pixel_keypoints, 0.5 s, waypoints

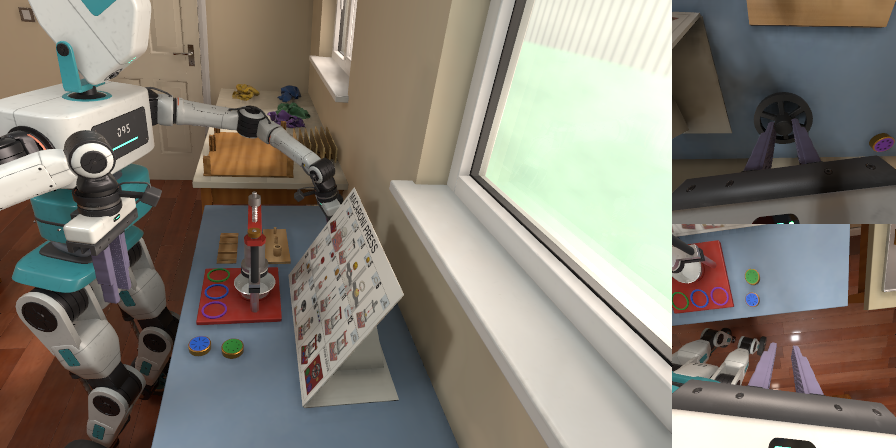R -397 118 774, -9 87 49, -10 48 -87, 29. L 0 54 1395, 16 81 56, -32 -49 81, 30. Base. Camera 786, 9 -87 -49

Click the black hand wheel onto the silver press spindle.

R271511500 L463422398470472395472476412 B500500500
